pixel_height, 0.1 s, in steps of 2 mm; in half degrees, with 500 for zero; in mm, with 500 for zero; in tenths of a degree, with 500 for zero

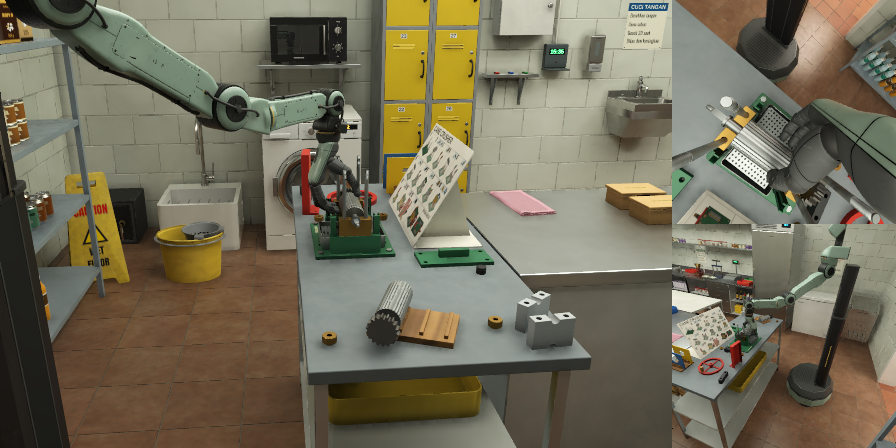R 23 483 1558, 60 80 5, -78 60 -15, 54, tips 21 20 149, 27 94 150, 5 93 150, -17 92 145. Base. Camera 1460, 0 33 94, 100 0 0

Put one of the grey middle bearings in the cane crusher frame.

R338191499500500500515t499491500i500508500m500508500r500509500 B500500500
